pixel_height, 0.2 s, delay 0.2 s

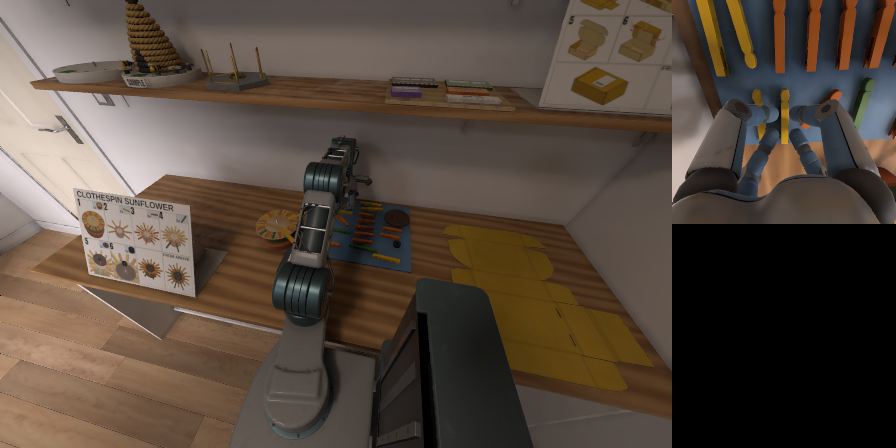R 35 620 763, 0 100 0, -87 0 -50, 28, tips 0 -23 157, 23 0 158, 0 24 157, -23 0 157. Base. Head -78 44. Camera 675, 0 69 72, 100 0 0

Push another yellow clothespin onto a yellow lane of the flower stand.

R343205050501500500499t500502500i497500500m500498500r502500500 B500500500 E500500
